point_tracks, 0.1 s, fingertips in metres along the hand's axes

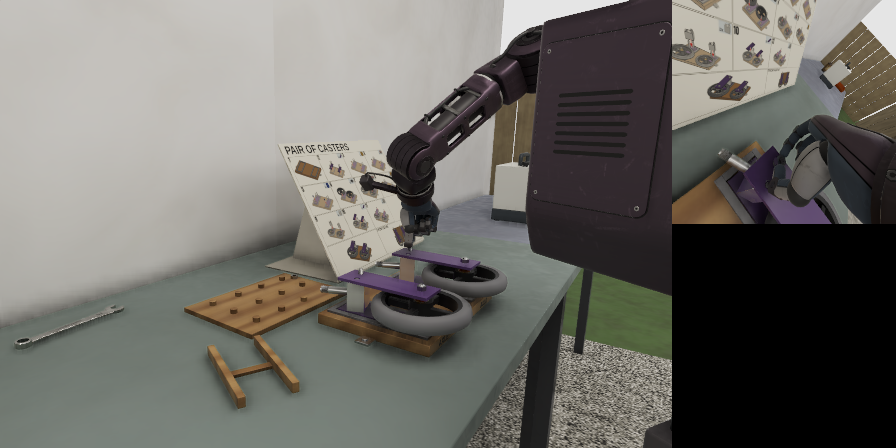R 144 44 886, 0 98 20, 35 -19 92, 6, tips 14 25 91, 17 48 92, 6 38 52, -8 36 47, -18 35 43. Base. Camera 307, 1 -98 -21
0: (412.9, 183.3, 0.861)
1: (409.1, 247.7, 0.874)
2: (411.8, 244.5, 0.898)
3 thumb: (0.014, 0.025, 0.091)
4 index: (0.017, 0.048, 0.092)
5 middle: (0.006, 0.038, 0.052)
6 ring: (-0.008, 0.036, 0.047)
7 little: (-0.018, 0.035, 0.043)
base: (0.000, 0.000, 0.000)

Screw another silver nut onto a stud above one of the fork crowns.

0: (412.6, 183.4, 0.863)
1: (410.9, 248.4, 0.871)
2: (409.2, 243.8, 0.905)
3 thumb: (0.014, 0.019, 0.090)
4 index: (0.016, 0.057, 0.092)
5 middle: (0.006, 0.037, 0.056)
6 ring: (-0.008, 0.035, 0.050)
7 little: (-0.018, 0.034, 0.046)
